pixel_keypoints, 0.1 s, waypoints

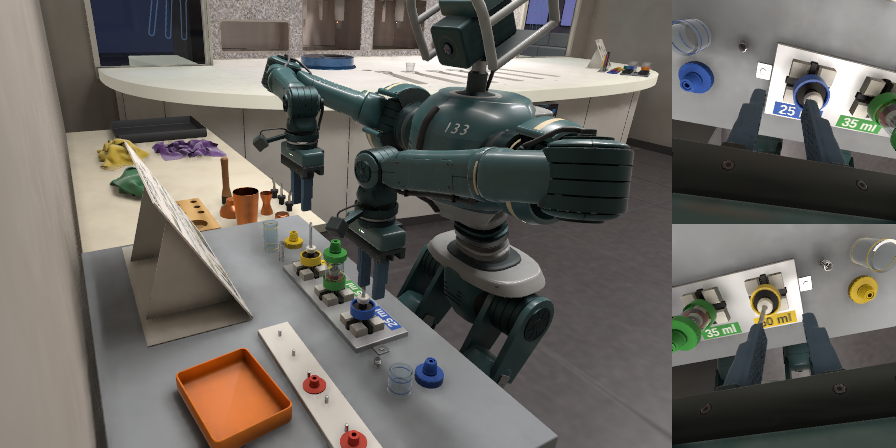R -74 -48 1031, -3 91 41, -49 -37 79, 35. L 60 105 822, -3 91 40, -48 -37 80, 35. Base. Camera 548, 3 -91 -41

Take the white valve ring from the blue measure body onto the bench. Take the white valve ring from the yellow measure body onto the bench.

R472393488477482488465468489 L533481530521564528538586530 B500500500
